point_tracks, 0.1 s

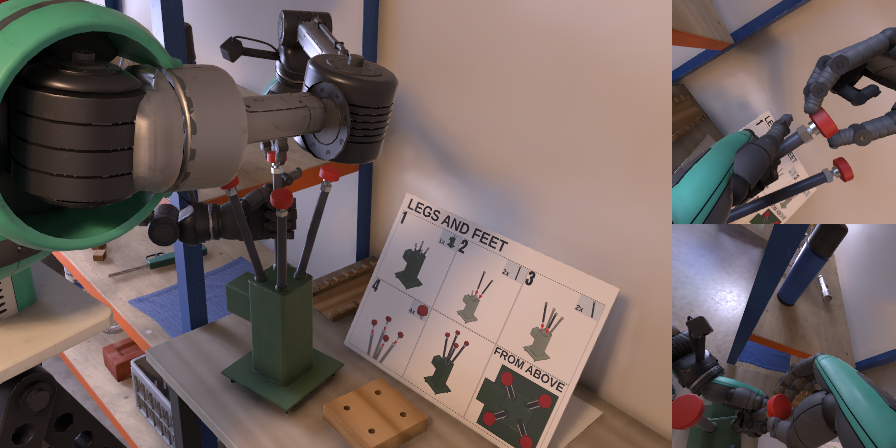R -93 -111 1244, 0 96 29, -34 -27 90, 23, tips 16 27 124, 24 66 125, 6 65 125, -10 40 60, -21 39 54. L -50 -19 1239, 87 10 -48, -49 24 -84, 0, tips 64 -98 78, 23 -44 57, 5 -45 54, -12 -44 54, -28 -42 62. Base. Camera 897, 1 -88 -48
0: (274.2, 75.2, 1.210)
1: (280.0, 155.0, 1.225)
2: (272.4, 149.8, 1.264)
3: (0.016, 0.027, 0.124)
4: (0.024, 0.066, 0.125)
5: (0.006, 0.065, 0.125)
6: (-0.010, 0.040, 0.060)
7: (-0.021, 0.039, 0.054)
10: (240.9, 204.1, 1.297)
11: (299.9, 212.4, 1.231)
12: (306.5, 209.5, 1.248)
13: (0.064, -0.098, 0.078)
14: (0.023, -0.044, 0.057)
15: (0.005, -0.045, 0.054)
16: (-0.012, -0.044, 0.054)
17: (-0.028, -0.042, 0.062)
base: (0.000, 0.000, 0.000)

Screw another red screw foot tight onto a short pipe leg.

0: (273.8, 75.2, 1.209)
1: (273.3, 154.2, 1.230)
2: (277.0, 150.5, 1.258)
3: (0.016, 0.038, 0.122)
4: (0.023, 0.064, 0.124)
5: (0.006, 0.061, 0.123)
6: (-0.010, 0.041, 0.058)
7: (-0.021, 0.040, 0.053)
10: (239.7, 203.9, 1.295)
11: (299.2, 213.7, 1.230)
12: (305.8, 210.7, 1.247)
13: (0.065, -0.095, 0.080)
14: (0.023, -0.045, 0.056)
15: (0.005, -0.047, 0.053)
16: (-0.012, -0.045, 0.052)
17: (-0.028, -0.042, 0.061)
